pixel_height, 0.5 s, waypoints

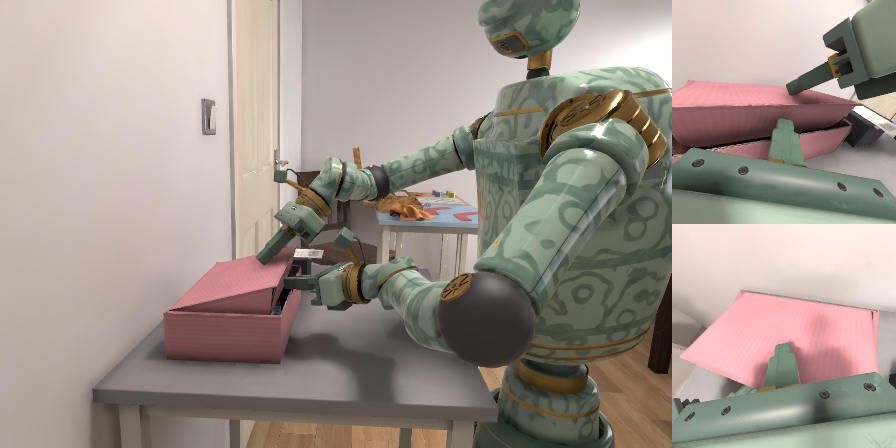R -130 238 850, -65 69 -32, -43 1 90, 0. L -74 273 809, -86 17 48, 48 -1 88, 0. Base. Camera 369, 0 20 98, 100 -2 0

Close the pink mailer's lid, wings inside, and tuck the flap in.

R266269106500500499501 L312275109500500501500 B500500500
